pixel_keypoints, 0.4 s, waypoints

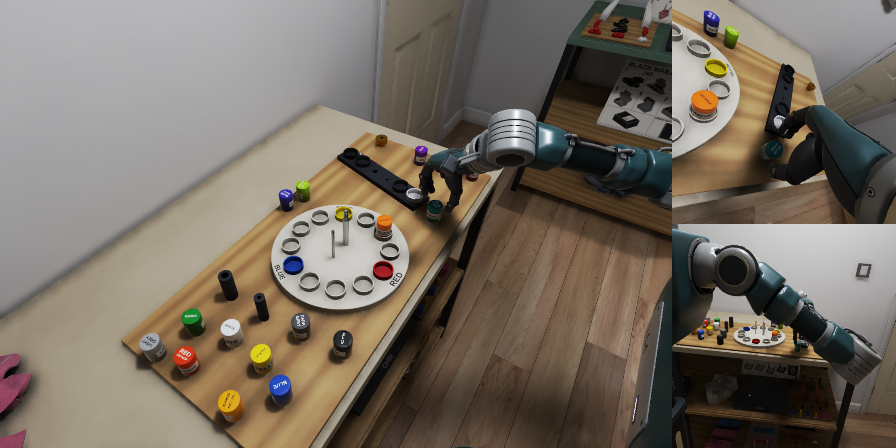R 212 -55 813, 1 71 71, -48 -62 62, 48, tips 15 15 124, 24 78 125, 7 78 125, -10 41 66, -21 39 60. Base. Camera 609, -1 -71 -71

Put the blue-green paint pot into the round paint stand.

R609400521606480528592460510t500513500i500487500m500487500r500500500l500500499 B499499499
